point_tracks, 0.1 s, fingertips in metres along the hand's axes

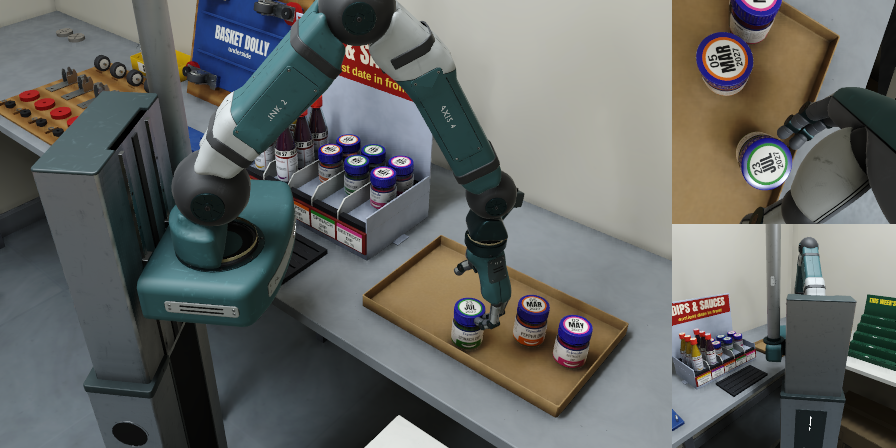R 237 122 1268, -27 35 90, 40 89 -22, 77, tips 15 1 124, 24 93 125, 6 93 125. Base. Camera 963, -3 -81 -58
0: (504.5, 273.7, 1.160)
1: (459.0, 268.3, 1.279)
2: (483.8, 319.0, 1.257)
3 thumb: (0.015, 0.001, 0.124)
4 index: (0.024, 0.093, 0.125)
5 middle: (0.006, 0.093, 0.125)
base: (0.000, 0.000, 0.000)

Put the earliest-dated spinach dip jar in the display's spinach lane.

0: (502.4, 291.6, 1.181)
1: (458.0, 284.3, 1.300)
2: (482.5, 335.0, 1.278)
3 thumb: (0.015, 0.000, 0.124)
